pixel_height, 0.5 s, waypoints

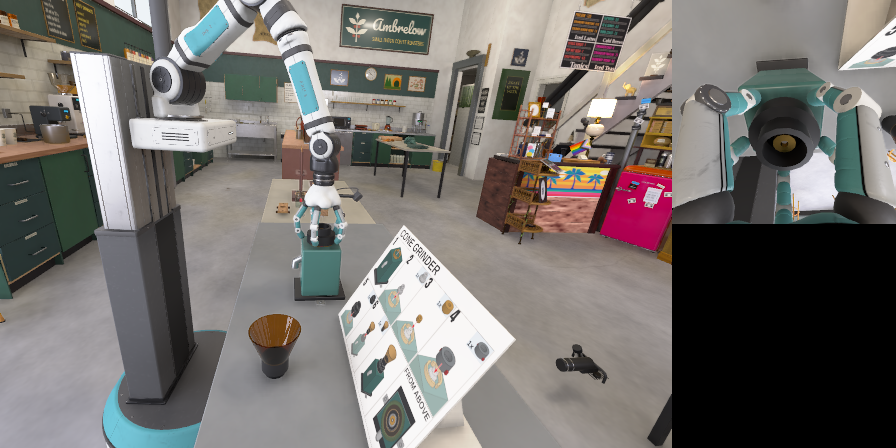R -23 336 850, 0 100 0, -76 0 -64, 94, tips 0 -55 146, 52 -17 147, 32 44 147, -32 44 147, -52 -17 146. Base. Camera 521, 2 33 94, 100 -6 0

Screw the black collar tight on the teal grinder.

R320234185500380500501t500500500i500500500m499500500r499501500l500500500 B500500500
